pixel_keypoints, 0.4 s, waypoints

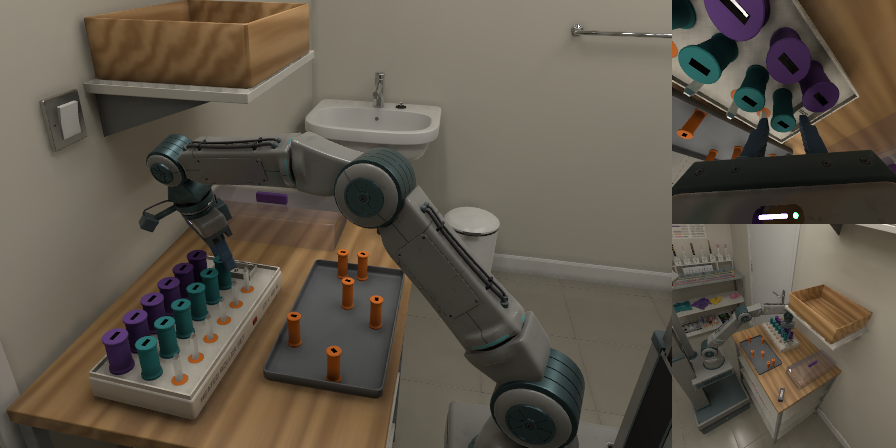R -214 65 997, 24 76 60, -57 -39 72, 40. Base. Camera 1450, 1 -89 -46

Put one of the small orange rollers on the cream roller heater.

R391446507419532503407513505
